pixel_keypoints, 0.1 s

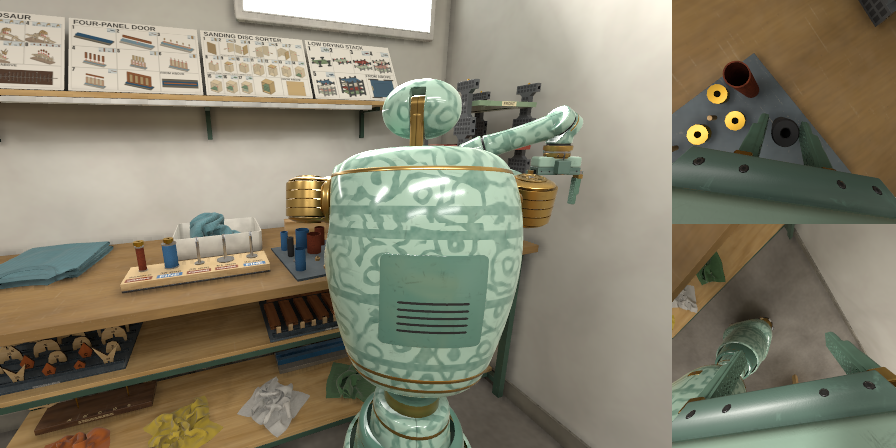R 612 -70 929, 1 97 26, 100 1 -7, 110. L 173 22 1377, 20 78 59, 90 11 -43, 42. Base. Camera 445, -1 -97 -26

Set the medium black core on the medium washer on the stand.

R718399500 L536474500546510500532507500 B500500500
